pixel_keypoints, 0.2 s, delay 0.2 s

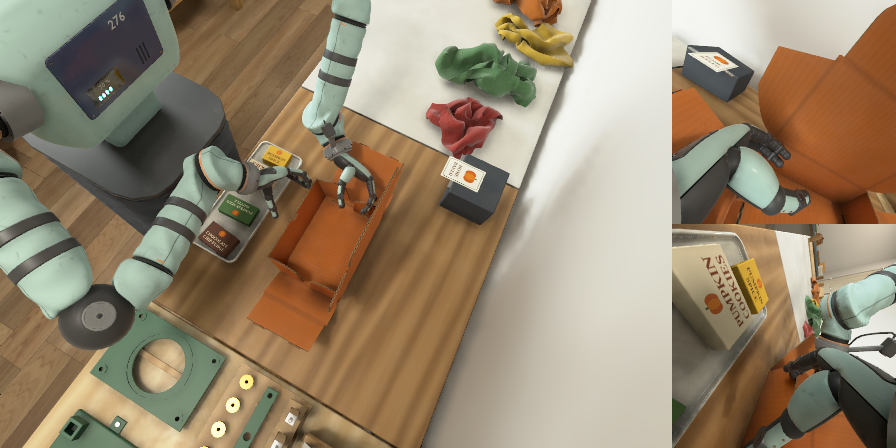R -100 -55 801, 41 63 66, 67 -70 26, 81, tips 13 -10 103, 18 88 105, 4 89 105. L 38 -39 772, -17 98 -14, -95 -20 -25, 40, tips 13 -13 104, 18 -66 105, 3 -65 105. Base. Camera 780, 6 -38 -92

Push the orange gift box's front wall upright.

R434407490448489493478445490t500500500i500501500m498501500 L527398521503469516532479515t500500500i500500500m490486499 B500500500
